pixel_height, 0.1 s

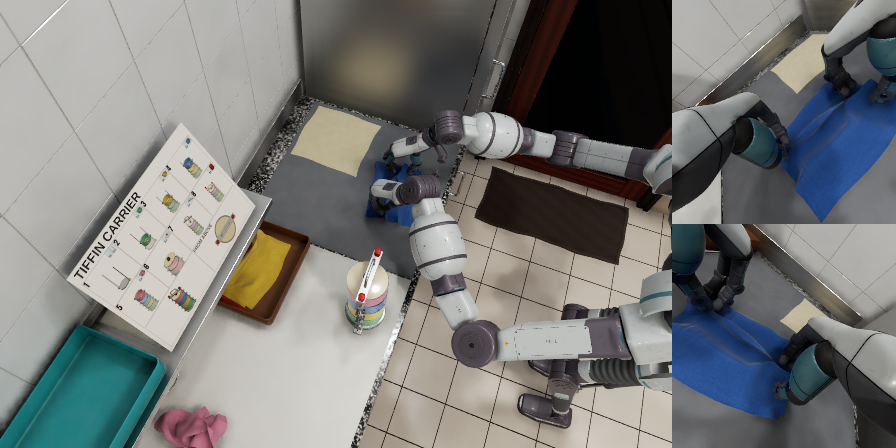R 228 1496 1111, -2 100 0, -98 -2 21, 34, tips 21 30 153, 29 85 154, 6 85 154. L 160 1479 944, 0 100 0, 83 0 -55, 0, tips 24 -56 150, 29 -73 153, 5 -59 154. Base. Camera 1519, 0 86 51, 100 0 0

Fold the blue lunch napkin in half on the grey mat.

R400169019t500500500i500500500m500500500 Lt499486494i500508497m501506496 B500500500
